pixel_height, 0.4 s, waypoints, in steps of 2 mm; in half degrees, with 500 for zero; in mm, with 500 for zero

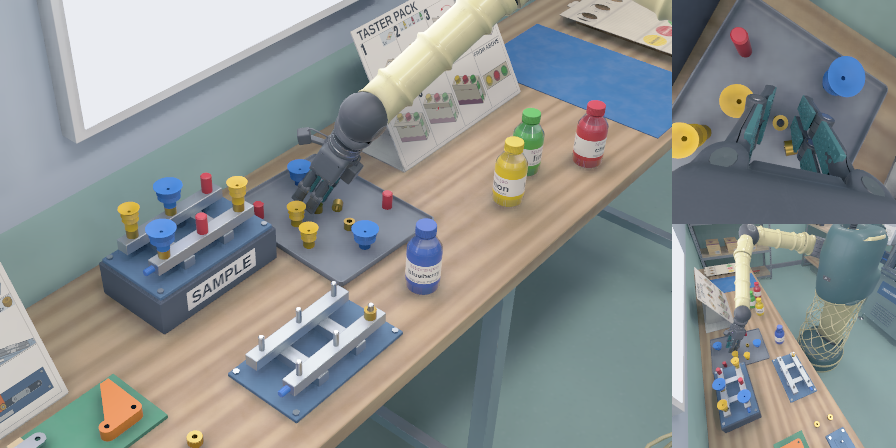R -42 1154 1579, -40 89 24, 50 -1 87, 32. Camera 1996, 0 61 79, 100 0 0

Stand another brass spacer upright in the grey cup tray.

R311196418500500500500
